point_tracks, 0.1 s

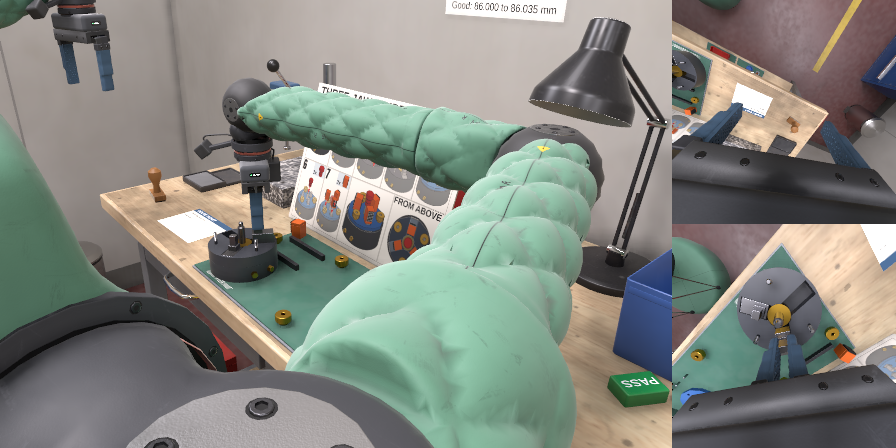R -142 -6 1004, 0 91 42, -18 -41 90, 11. L -472 -274 1067, 0 91 41, -79 -25 55, 110. Camera 508, 0 -91 -41
0: (252.1, 155.6, 0.954)
1: (256.8, 223.2, 0.990)
2: (255.9, 216.2, 1.018)
10: (76.5, 12.9, 1.018)
11: (70.5, 76.2, 1.103)
12: (107.9, 83.5, 1.031)

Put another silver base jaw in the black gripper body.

0: (252.1, 158.9, 0.956)
1: (256.7, 224.9, 0.996)
2: (256.1, 220.3, 1.015)
10: (76.6, 12.9, 1.018)
11: (70.5, 76.2, 1.103)
12: (107.9, 83.5, 1.031)
